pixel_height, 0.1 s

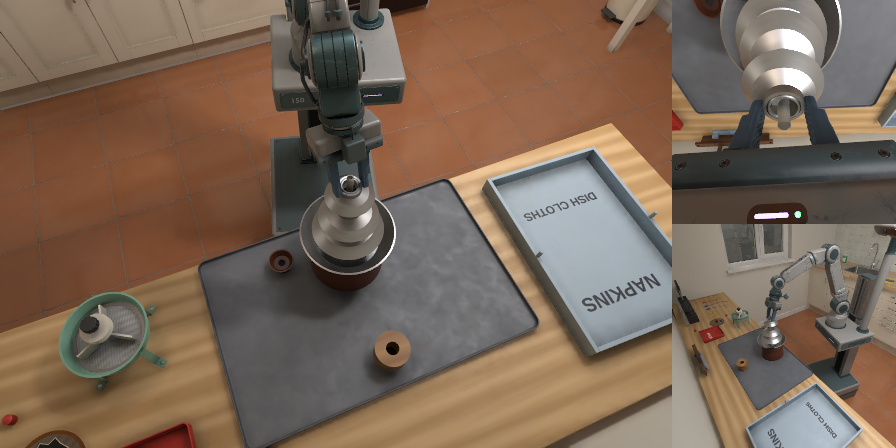R 27 622 422, 12 96 -27, 91 0 41, 41. Camera 929, 0 88 48, 100 0 0

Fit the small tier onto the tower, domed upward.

R349185302500500500489
